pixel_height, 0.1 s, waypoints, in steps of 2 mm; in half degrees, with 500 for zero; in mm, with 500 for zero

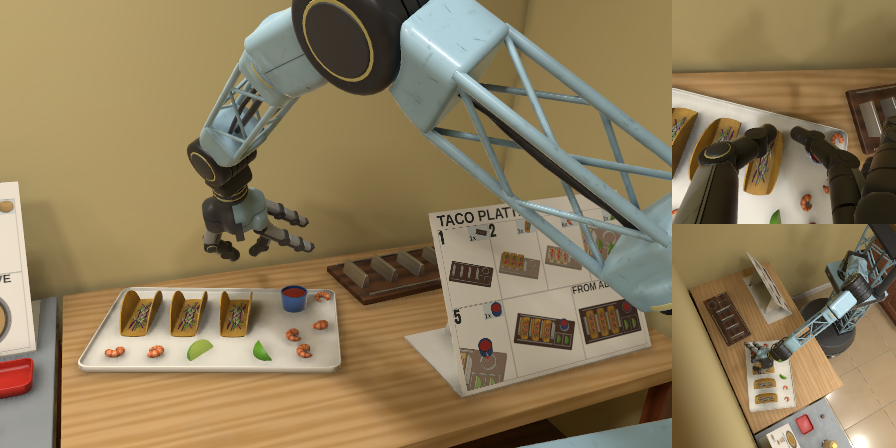R -164 477 1055, 3 85 53, 96 -16 21, 17, tips 0 -21 176, 30 125 157, 0 19 178, -30 122 159. Camera 1461, 1 37 93, 100 -4 0

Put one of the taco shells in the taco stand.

R184258492495507496499t500499500i500500500m500501500r500503497
